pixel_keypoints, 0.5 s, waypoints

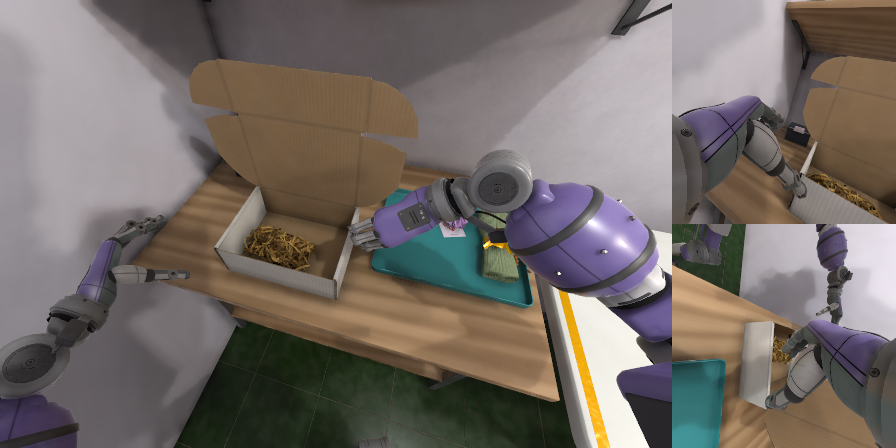R 85 10 505, -22 2 98, -86 47 -20, 74, tips 15 2 125, 21 91 125, 4 91 125, -13 91 122. L -310 44 485, 58 -20 79, 52 84 -17, 96, tips 15 12 123, 21 -106 124, 4 -106 125, -13 -107 122. Base. Head -9 52. Camera 1333, 0 -62 -78

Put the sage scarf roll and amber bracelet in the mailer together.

R659510630649508586602512627t500501500i500500500m500500500r500500500 L248566500347574500322495500 B500500500 E501500
